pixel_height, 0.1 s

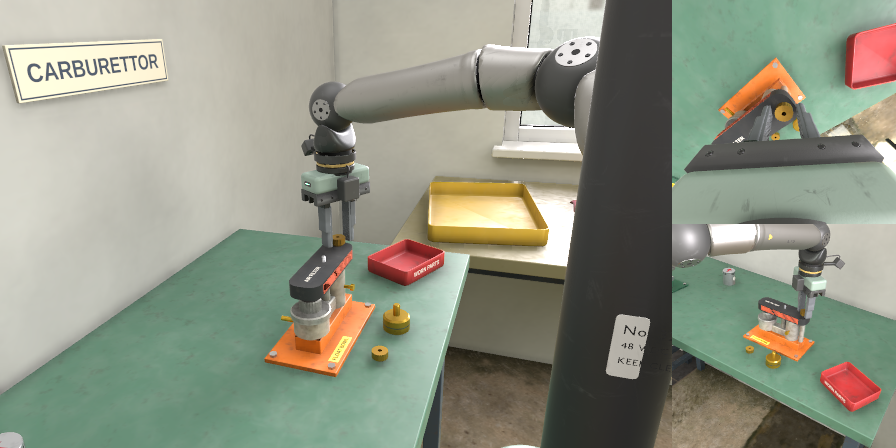R -8 335 808, 0 100 0, 81 0 59, 35. Camera 482, -1 36 93, 100 3 0

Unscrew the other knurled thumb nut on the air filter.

R337235148500500500501
